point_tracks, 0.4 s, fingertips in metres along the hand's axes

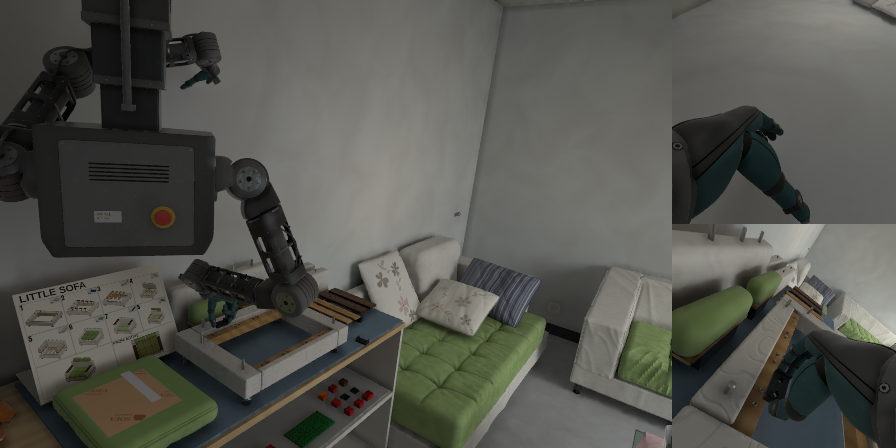R -384 324 1465, -9 97 24, 62 -14 77, 40, tips 15 18 124, 24 74 125, 7 74 125, -10 43 56. L -460 -464 1442, -74 34 58, -41 45 -79, 96, tips 15 12 123, 21 -106 124, 4 -106 125, -13 -107 122. Base. Camera 864, 9 -96 -25
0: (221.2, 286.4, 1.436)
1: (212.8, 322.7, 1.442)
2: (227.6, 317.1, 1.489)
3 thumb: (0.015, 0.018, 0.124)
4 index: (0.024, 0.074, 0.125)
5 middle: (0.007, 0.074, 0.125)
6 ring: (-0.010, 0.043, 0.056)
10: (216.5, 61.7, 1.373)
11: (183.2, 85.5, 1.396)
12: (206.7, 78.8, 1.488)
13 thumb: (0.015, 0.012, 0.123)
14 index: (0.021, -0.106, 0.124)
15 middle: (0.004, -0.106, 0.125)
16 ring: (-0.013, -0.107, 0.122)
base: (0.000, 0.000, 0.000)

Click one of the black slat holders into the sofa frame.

0: (217.0, 291.9, 1.439)
1: (210.3, 327.1, 1.451)
2: (221.6, 322.8, 1.486)
3 thumb: (0.018, 0.045, 0.117)
4 index: (0.023, 0.061, 0.123)
5 middle: (0.006, 0.061, 0.121)
10: (216.6, 61.6, 1.373)
11: (183.3, 85.5, 1.396)
12: (206.8, 78.7, 1.488)
